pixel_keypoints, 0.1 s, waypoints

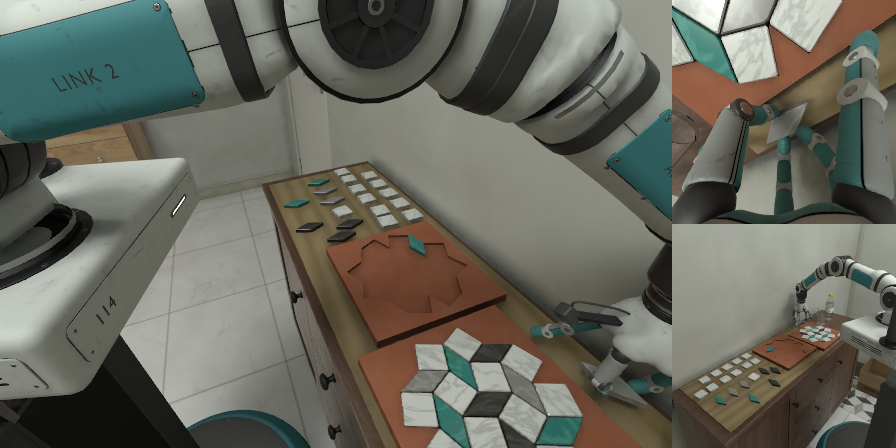R 394 221 450, 5 82 56, 93 -25 27, 32, tips 0 -24 147, 101 -33 139, 13 19 146, -14 20 147, -100 -33 139. Base. Camera 1315, -6 -82 -57

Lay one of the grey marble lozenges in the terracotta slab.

R683561665650648650669642632t500507497i503499497m498495498r503494497l505501503 B500500500
